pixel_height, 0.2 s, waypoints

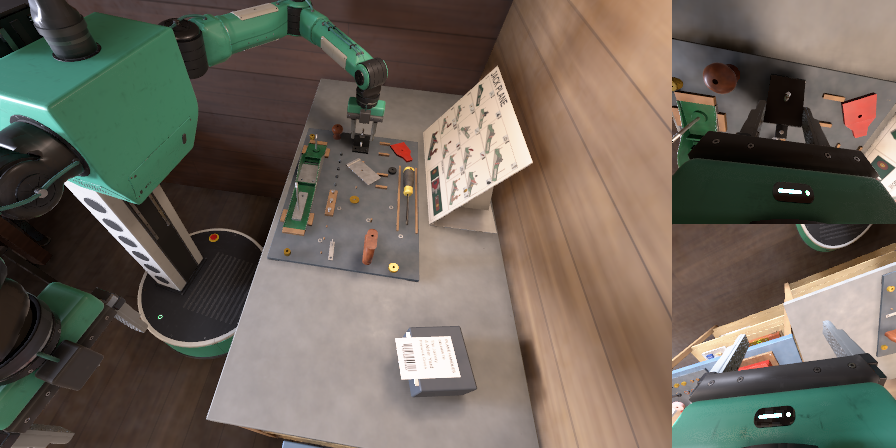R -253 401 73, 0 100 0, 31 0 95, 110. L 116 658 850, 0 100 1, 99 0 -15, 52. Base. Camera 716, 3 81 59, 100 -4 0

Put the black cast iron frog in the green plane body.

R099373315500500500500 L362133060500500500490 B500500500
